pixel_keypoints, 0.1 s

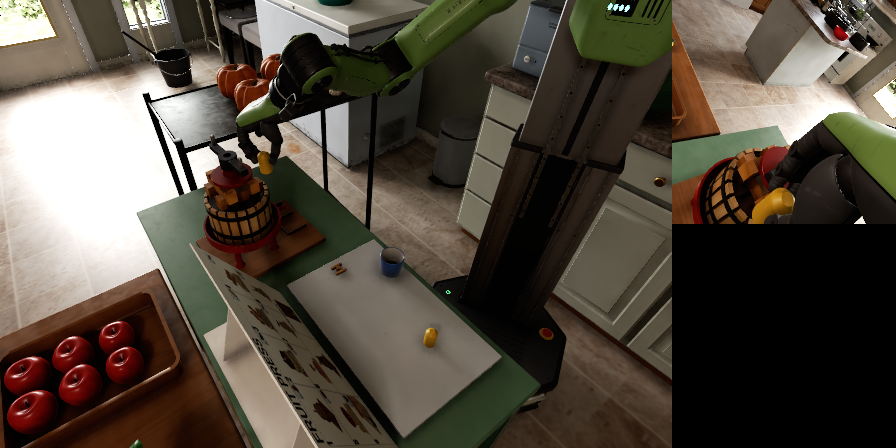R -140 -131 774, 2 67 75, -94 -24 25, 17, tips 15 30 124, 24 62 125, 6 62 125, -10 43 56. Base. Camera 771, -2 -73 -68

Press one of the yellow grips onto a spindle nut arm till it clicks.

R398289495415379492406374491t501517495i499492498m500491496r500500500 B500500500
